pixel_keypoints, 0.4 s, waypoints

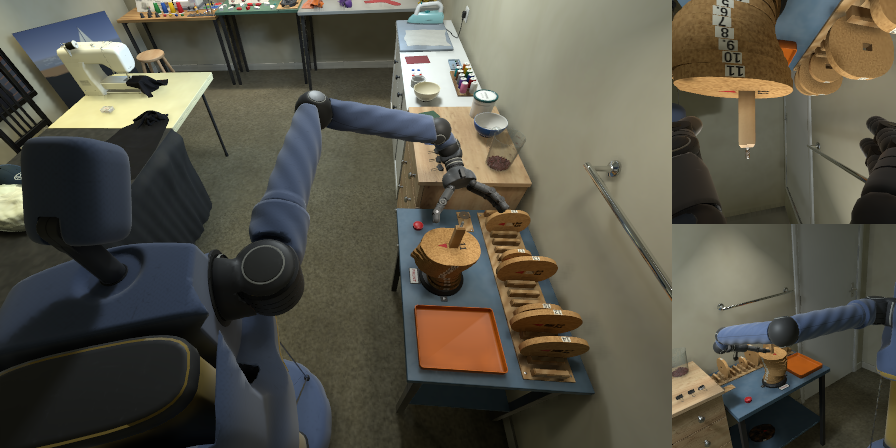R 446 -28 1032, 15 93 -32, 98 -17 -3, 152, tips 0 -112 163, 15 111 164, -15 111 164. Base. Camera 1060, -5 -64 -77

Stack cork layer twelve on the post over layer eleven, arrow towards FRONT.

R667447411642508474698497458t500500500i500500500m500500501
